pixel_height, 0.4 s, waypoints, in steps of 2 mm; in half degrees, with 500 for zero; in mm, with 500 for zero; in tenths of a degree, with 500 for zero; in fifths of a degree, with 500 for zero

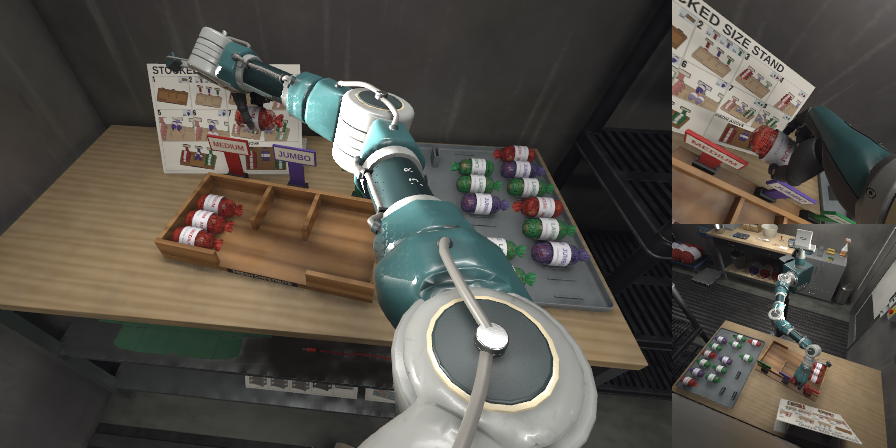R -190 415 717, 4 99 12, 22 -13 97, 32, tips 15 14 124, 15 79 126, 6 45 63, -10 42 56, -22 42 51. Base. Head -55 48. Camera 1472, 0 75 67, 100 0 0

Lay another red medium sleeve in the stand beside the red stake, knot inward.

R255113529500500500485t501518497i502482497m500500500r500500500l500500500 B535586501 E500500
